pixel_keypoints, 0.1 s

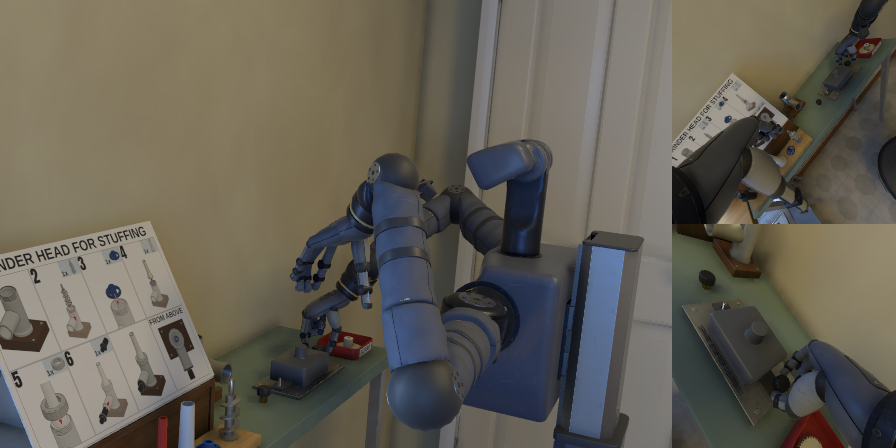R -39 275 1885, -5 98 19, -100 -5 -2, 14, tips 15 26 124, 15 67 125, 7 44 65, -9 42 58, -21 41 53. L 5 106 1321, -7 98 19, 71 18 -68, 96, tips 15 12 123, 21 -106 124, 4 -106 125, -13 -107 122, -28 -104 102. Base. Camera 669, 7 -98 -19

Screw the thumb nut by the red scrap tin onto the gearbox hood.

R484606500487683502475684498t500500500i500500500m500500500l500500500 L507487500 B500500500
